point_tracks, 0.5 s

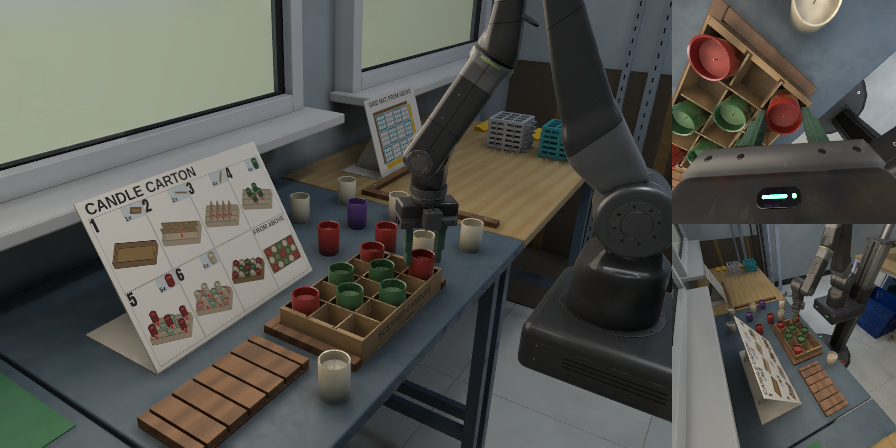R 170 64 1167, -2 91 42, 98 -6 17, 49. Base. Camera 625, 1 -91 -41
0: (426.3, 199.0, 1.116)
1: (404.4, 256.7, 1.161)
2: (438.2, 254.3, 1.172)
base: (0.000, 0.000, 0.000)

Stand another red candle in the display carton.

0: (425.7, 206.8, 1.123)
1: (406.0, 263.7, 1.168)
2: (435.4, 261.5, 1.179)
